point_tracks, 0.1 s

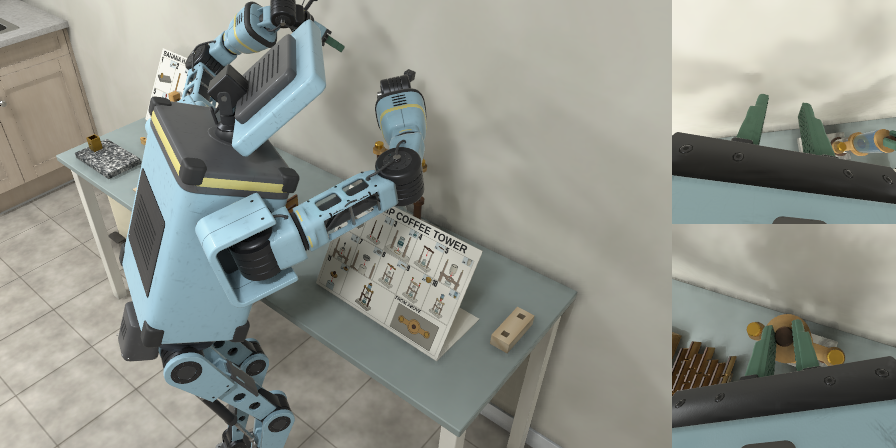R 179 -278 1700, 15 22 96, 98 11 -18, 20. L -1 -524 1795, 68 24 69, 51 51 -69, 36. Base. Camera 1207, -3 -79 -61
0: (397.3, 104.9, 1.585)
1: (392.6, 122.0, 1.704)
2: (406.9, 123.2, 1.697)
10: (305.4, 24.7, 1.713)
11: (339.7, 46.9, 1.776)
12: (330.0, 40.9, 1.815)
base: (0.000, 0.000, 0.000)

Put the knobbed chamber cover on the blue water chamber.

0: (397.2, 106.7, 1.588)
1: (396.0, 123.9, 1.705)
2: (403.3, 124.5, 1.701)
